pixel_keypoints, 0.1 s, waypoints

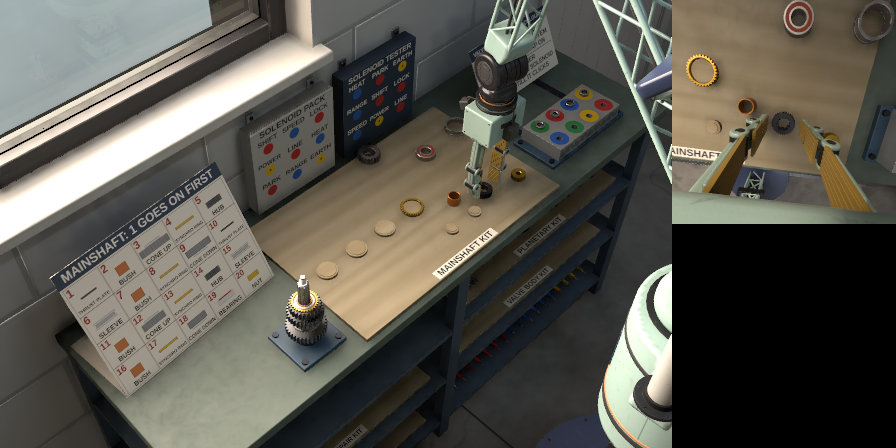R 356 -104 2094, 2 68 74, 73 -51 45, 64. Camera 1531, -2 -68 -74

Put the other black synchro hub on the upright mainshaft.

R651383504634452504657426504
